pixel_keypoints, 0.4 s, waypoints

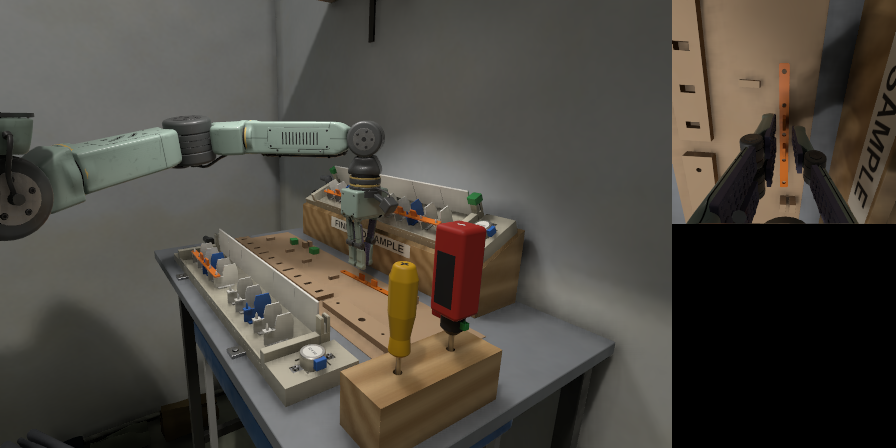R 56 71 841, -1 97 26, 80 -14 58, 16. Base. Camera 339, 1 -97 -26

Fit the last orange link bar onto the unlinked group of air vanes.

R526486510518571510531565509 B500500500
